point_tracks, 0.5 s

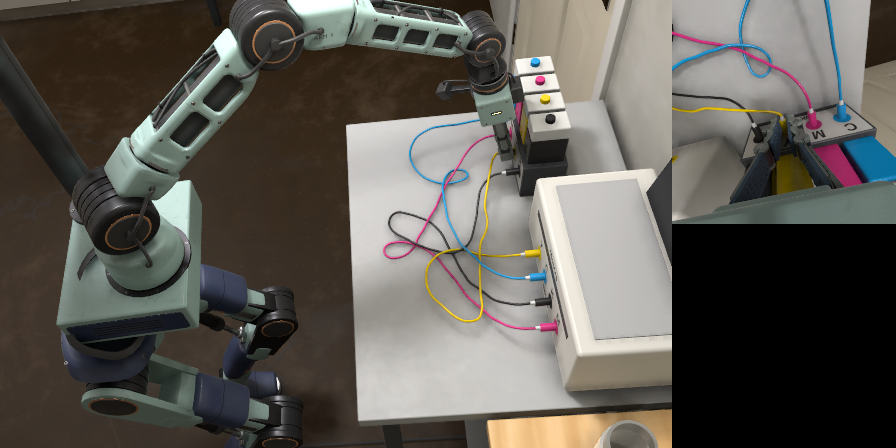R 323 -146 1328, 33 54 78, -2 -82 57, 11. Camera 1902, -12 -57 -82
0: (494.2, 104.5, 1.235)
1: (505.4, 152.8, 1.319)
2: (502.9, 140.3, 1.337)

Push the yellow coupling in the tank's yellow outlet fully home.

0: (493.5, 104.4, 1.235)
1: (505.3, 157.8, 1.312)
2: (500.8, 135.8, 1.344)
